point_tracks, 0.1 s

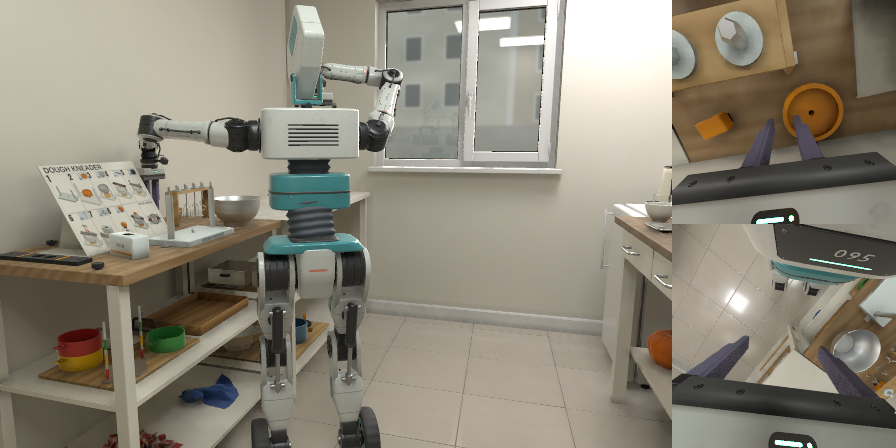R -80 -349 2015, 0 99 16, -98 3 -20, 128. L -752 -63 2082, 0 99 16, -34 15 -93, 36. Base. Camera 1189, 0 -99 -16
0: (314.5, 103.9, 1.996)
1: (333.0, 135.0, 2.030)
2: (296.1, 134.9, 2.000)
10: (149.4, 178.1, 2.063)
11: (146.5, 208.3, 2.056)
12: (155.8, 206.7, 2.108)
base: (0.000, 0.000, 0.000)

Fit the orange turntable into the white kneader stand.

10: (149.5, 184.0, 2.066)
11: (146.6, 214.2, 2.060)
12: (155.8, 212.4, 2.111)
